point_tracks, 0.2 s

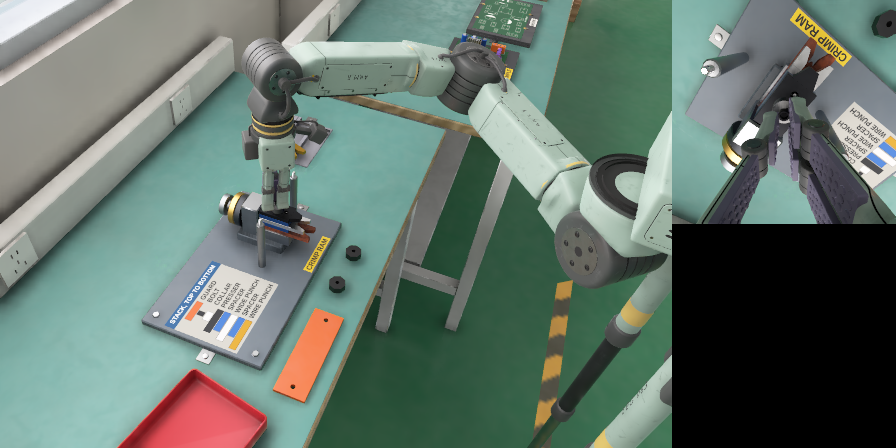R -106 -46 997, -6 70 71, 27 70 -66, 8. Base. Camera 806, 6 -70 -71
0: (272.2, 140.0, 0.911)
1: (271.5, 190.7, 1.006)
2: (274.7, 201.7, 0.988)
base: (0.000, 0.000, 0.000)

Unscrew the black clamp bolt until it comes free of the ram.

0: (272.1, 140.5, 0.912)
1: (271.5, 191.3, 1.007)
2: (274.4, 201.9, 0.989)
